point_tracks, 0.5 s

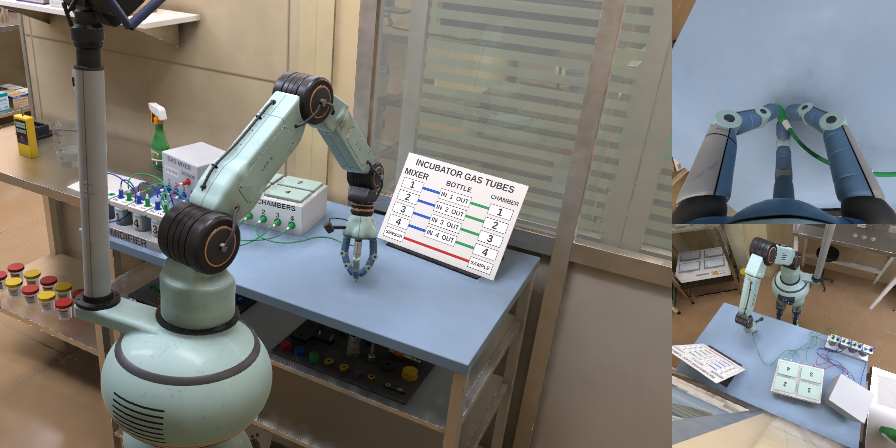R 54 122 1793, -8 98 16, 12 -15 98, 10, tips 0 -15 146, 10 5 146, -11 6 146. Base. Camera 897, 5 -91 -42
0: (359.9, 224.6, 1.773)
1: (355.2, 271.4, 1.779)
2: (356.2, 268.8, 1.808)
3: (0.000, -0.015, 0.146)
4: (0.010, 0.005, 0.146)
5: (-0.011, 0.006, 0.146)
base: (0.000, 0.000, 0.000)

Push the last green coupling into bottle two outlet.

0: (359.7, 222.7, 1.772)
1: (355.1, 269.2, 1.782)
2: (355.8, 267.5, 1.801)
3: (0.000, -0.005, 0.141)
4: (-0.006, -0.001, 0.135)
5: (0.006, -0.003, 0.136)
